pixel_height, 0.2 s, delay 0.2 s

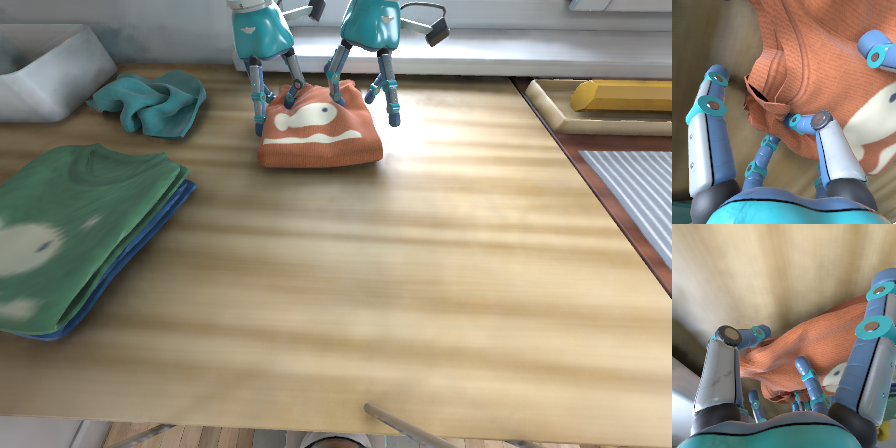R 32 213 393, -16 98 -10, -84 -19 -51, 43, tips 0 -28 123, 96 0 108, 0 28 123, -93 0 111. L -90 224 397, 13 99 -4, 95 -13 -29, 2, tips 0 9 120, 76 0 122, 0 -6 120, -81 0 120. Base. Head 0 56. Camera 239, 0 83 56, 100 0 0

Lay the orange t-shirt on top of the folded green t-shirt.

R354101019500500500501t500500500i500500500m500501499r497500497 L283103013500500500498t500485489i501500500m500523482r496500497 B500500500
